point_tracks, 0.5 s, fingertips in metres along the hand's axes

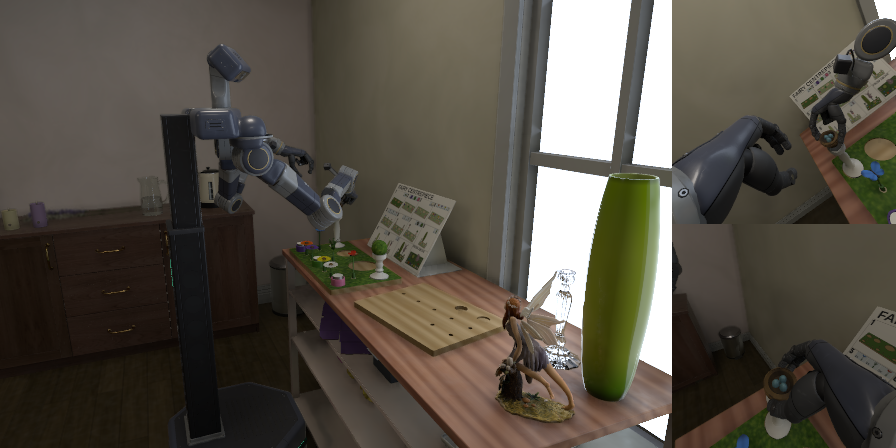R 3 -81 2048, -42 71 57, 52 -33 79, 49, tips 16 15 125, 24 79 125, 6 78 125, -10 43 56, -22 42 51. L -132 -217 2052, 35 88 32, -91 40 -13, 28, tips 15 -26 124, 23 -68 125, 6 -69 125, -10 -41 66, -21 -39 59. Base. Camera 638, -2 -97 -25
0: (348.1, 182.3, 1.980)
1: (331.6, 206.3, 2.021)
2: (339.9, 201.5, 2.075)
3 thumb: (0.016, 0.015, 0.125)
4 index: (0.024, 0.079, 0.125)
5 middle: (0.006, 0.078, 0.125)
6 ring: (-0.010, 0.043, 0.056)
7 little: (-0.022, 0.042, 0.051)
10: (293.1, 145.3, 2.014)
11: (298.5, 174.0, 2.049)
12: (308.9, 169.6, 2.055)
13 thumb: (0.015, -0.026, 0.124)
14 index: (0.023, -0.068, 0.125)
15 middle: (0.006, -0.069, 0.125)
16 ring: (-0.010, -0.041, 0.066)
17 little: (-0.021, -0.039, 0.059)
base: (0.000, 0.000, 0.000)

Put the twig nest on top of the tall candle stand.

0: (348.4, 187.6, 1.984)
1: (332.7, 210.9, 2.031)
2: (339.2, 207.0, 2.073)
3 thumb: (0.015, 0.024, 0.124)
4 index: (0.023, 0.075, 0.125)
5 middle: (0.006, 0.074, 0.125)
7 little: (-0.021, 0.041, 0.052)
13 thumb: (0.015, -0.025, 0.124)
16 ring: (-0.010, -0.041, 0.065)
